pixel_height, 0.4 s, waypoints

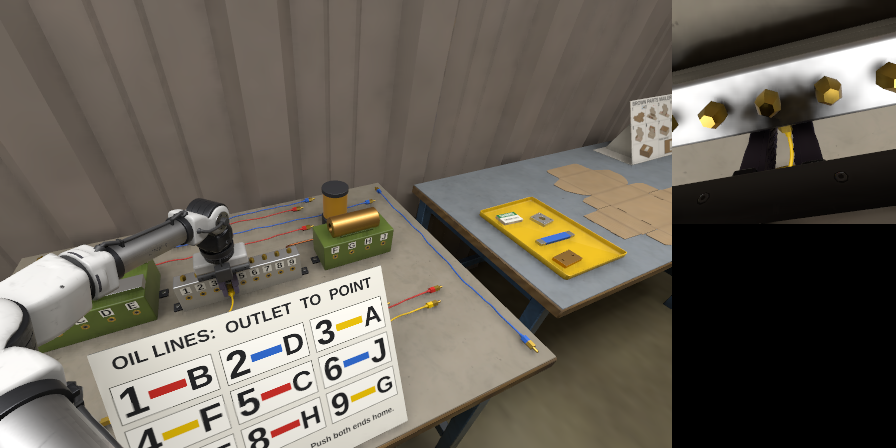R -257 579 493, -1 100 3, 93 0 38, 15. Base. Camera 630, 0 61 79, 100 0 0

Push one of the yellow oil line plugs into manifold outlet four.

R230288052499500500515 B500500500
